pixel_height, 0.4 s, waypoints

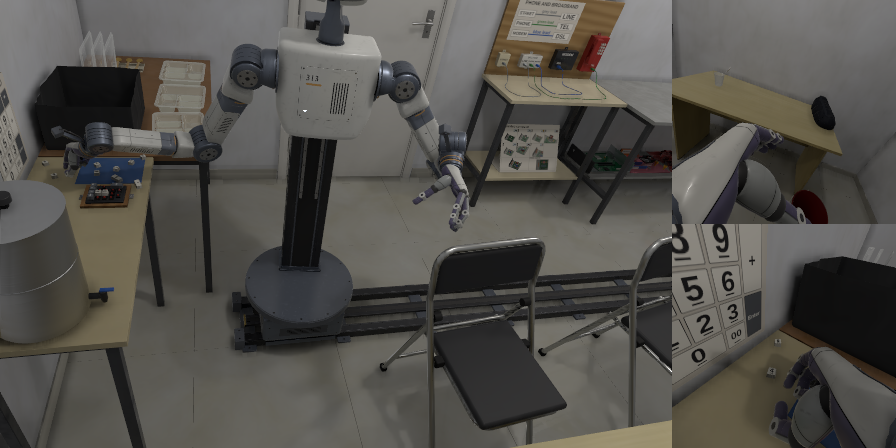R -735 909 1266, -42 88 -23, -50 -1 87, 9, tips 18 30 107, 18 64 108, 7 43 74, -10 40 66, -21 39 60. L 339 680 950, -60 56 -57, -65 7 76, 96, tips 15 12 123, 21 -106 124, 4 -106 125, -13 -107 122, -28 -104 102. Base. Camera 955, 8 62 78, 99 -13 0

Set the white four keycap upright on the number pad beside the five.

R054172022499483502501t500500500i500500500m500500499r500500500l500500500 L434210275 B500500500
